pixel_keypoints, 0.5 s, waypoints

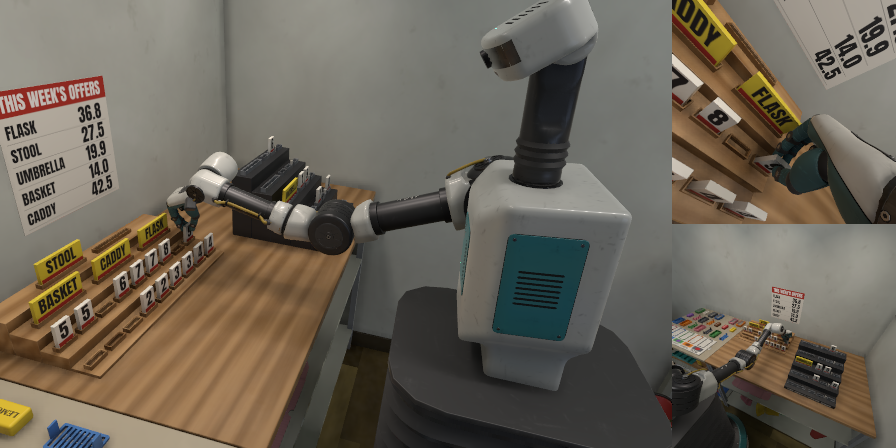R -392 4 1127, -8 73 68, -96 -24 14, 5, tips 15 35 124, 24 54 126, 7 54 126, -10 41 66, -21 39 59. Base. Camera 619, 9 -89 -44

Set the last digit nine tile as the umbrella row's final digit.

R346427489356483491350481490t502513496i499496498m499496498r500500495l501501495 B500501500
